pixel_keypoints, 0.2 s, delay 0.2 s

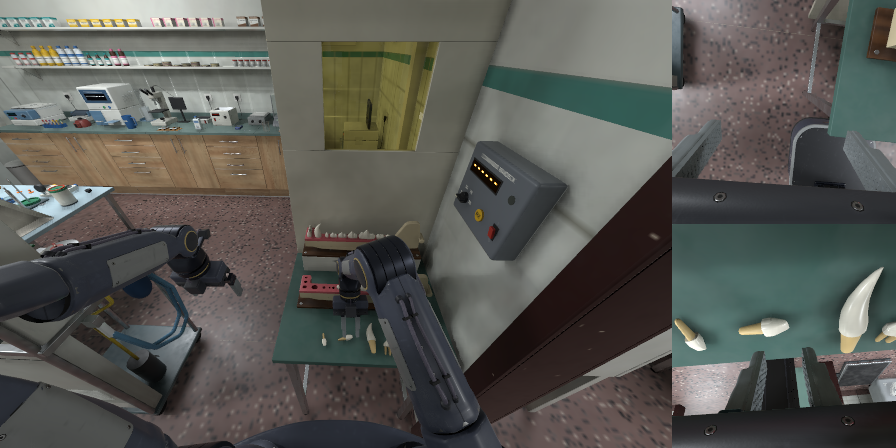R 49 358 739, 3 99 12, 100 -3 -1, 31. L -326 184 615, 0 66 75, 100 0 -1, 110. Base. Camera 789, 0 -78 -62

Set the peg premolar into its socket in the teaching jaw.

R546613469537656508549659502 L361565500 B500500500
